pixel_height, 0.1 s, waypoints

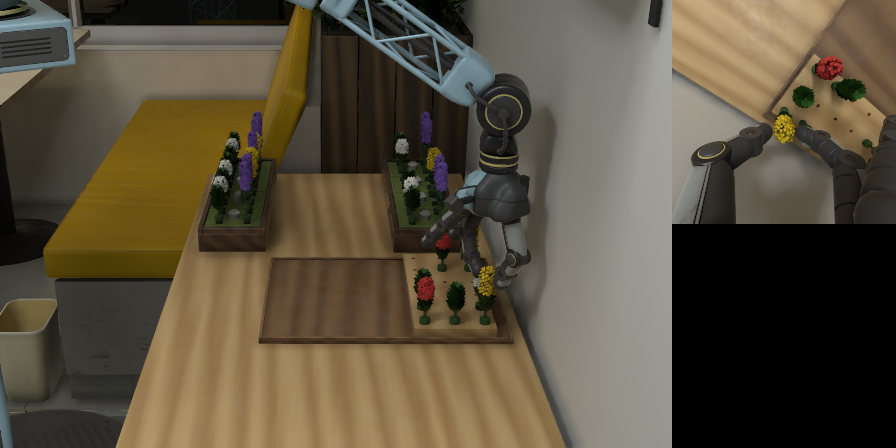R 251 659 1348, -1 100 0, -55 0 84, 31, tips 0 -28 176, 30 125 157, 0 26 178, -30 124 157. Base. Camera 780, 0 39 92, 100 0 0

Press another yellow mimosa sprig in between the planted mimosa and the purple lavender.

R489256144500500500481t500509497i500491507m500485495r500491508 B500500500
